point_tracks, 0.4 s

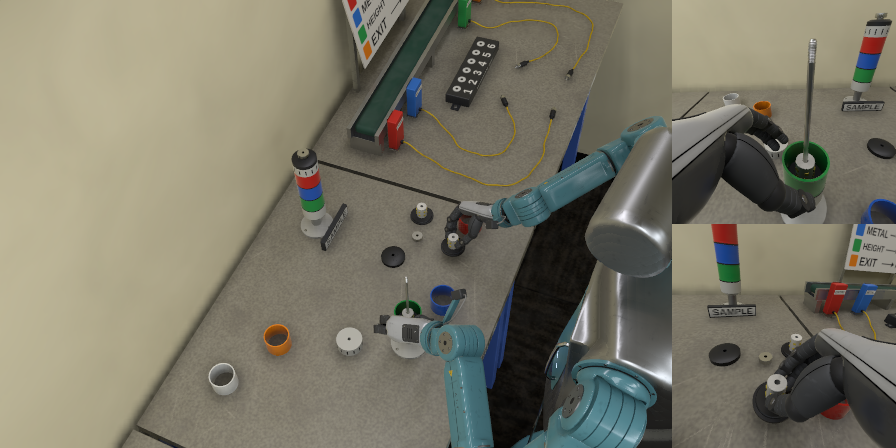R 279 34 1832, -41 73 55, -45 -68 58, 16, tips 15 31 124, 21 63 125, 4 61 125. L 148 203 1626, 13 0 99, 99 -1 -13, 70, tips 15 -4 124, 21 -89 125, 4 -89 125. Base. Camera 1554, -10 -60 -79
0: (479.9, 199.5, 1.766)
1: (458.1, 243.0, 1.822)
2: (449.8, 232.3, 1.843)
3: (0.015, 0.031, 0.124)
4: (0.021, 0.063, 0.125)
5: (0.004, 0.061, 0.125)
10: (403.3, 328.0, 1.507)
11: (427.5, 320.4, 1.621)
12: (384.3, 320.3, 1.632)
13: (0.015, -0.004, 0.124)
14: (0.021, -0.089, 0.125)
15: (0.004, -0.089, 0.125)
base: (0.000, 0.000, 0.000)

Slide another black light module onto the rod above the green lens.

0: (472.9, 187.6, 1.681)
1: (450.3, 232.5, 1.740)
2: (444.8, 226.1, 1.752)
3: (0.016, 0.042, 0.121)
4: (0.021, 0.055, 0.123)
5: (0.004, 0.058, 0.124)
10: (366.6, 348.9, 1.498)
11: (397.2, 342.2, 1.607)
12: (354.0, 337.8, 1.625)
14: (0.021, -0.088, 0.125)
15: (0.004, -0.090, 0.125)
